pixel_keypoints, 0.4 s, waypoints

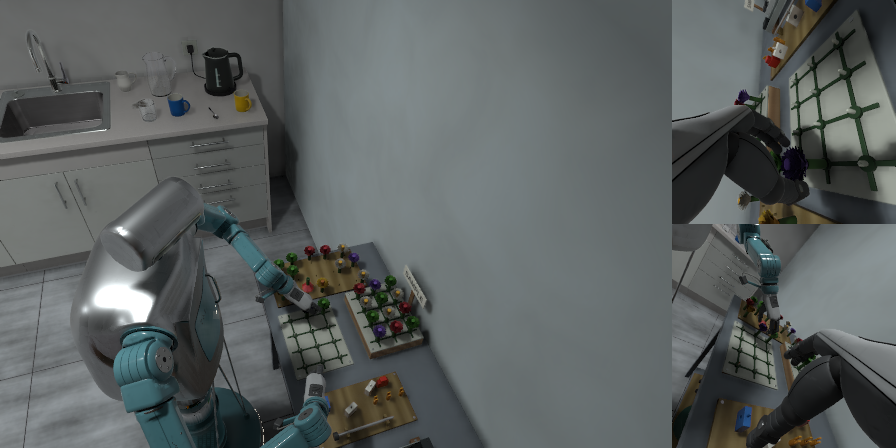R -63 473 1269, -4 51 86, 12 -85 51, 96, tips 15 -12 123, 21 106 124, 4 106 125. L -103 295 1621, 18 39 90, -84 -41 34, 51, tips 15 -14 124, 21 -80 126, 5 -80 125. Base. Camera 1424, 6 -71 -70

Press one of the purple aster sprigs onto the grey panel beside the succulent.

R476738500t500500500i500500500 L463608501463616499478628502t500495500i500504500m500503500 B500500500
